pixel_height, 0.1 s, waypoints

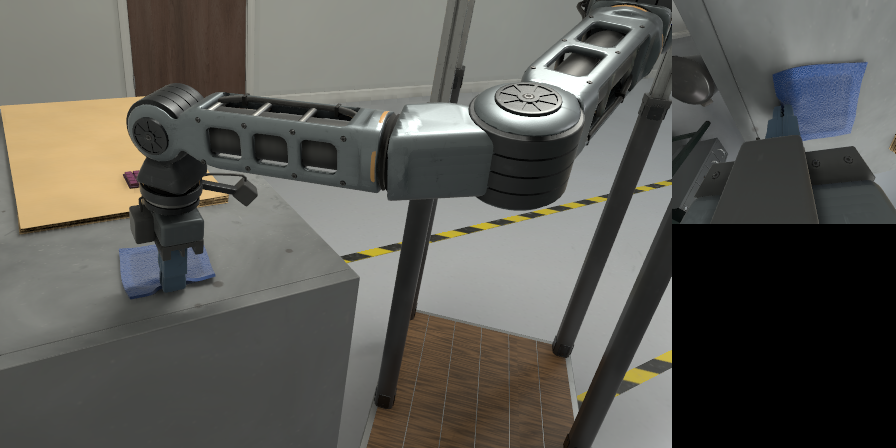R -176 427 586, -7 99 10, -50 -13 86, 3. Camera 444, 4 49 87, 100 -9 0

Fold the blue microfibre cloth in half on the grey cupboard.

R171266029500501499497
